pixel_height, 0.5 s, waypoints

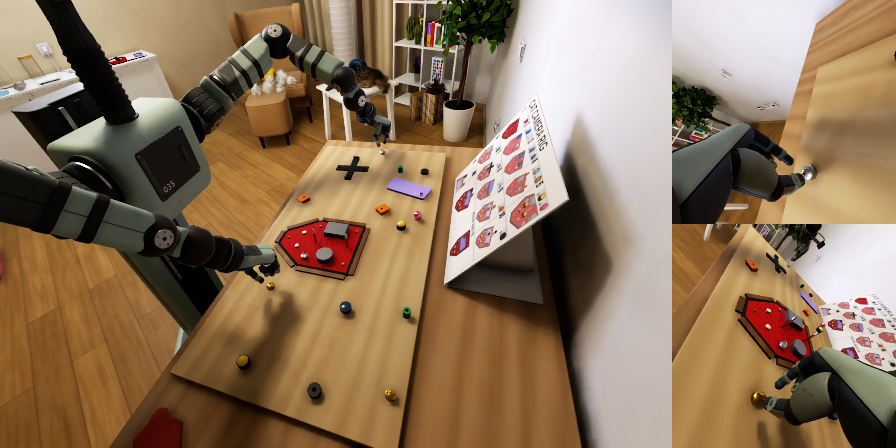R -218 533 446, 0 100 1, 80 0 60, 6, tips 13 26 105, 13 52 105, 5 37 63, -8 34 55. L 100 532 1006, -1 100 0, -81 -1 -58, 6, tips 12 -26 105, 13 -52 106, 6 -37 62, -8 -34 55. Base. Camera 590, -8 66 75, 99 11 0

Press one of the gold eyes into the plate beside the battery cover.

R268281033500501500501t500499500i500501500m500500500r500500500 L381148033500505500500t500500500i500500500m500500500r500500500 B500500500
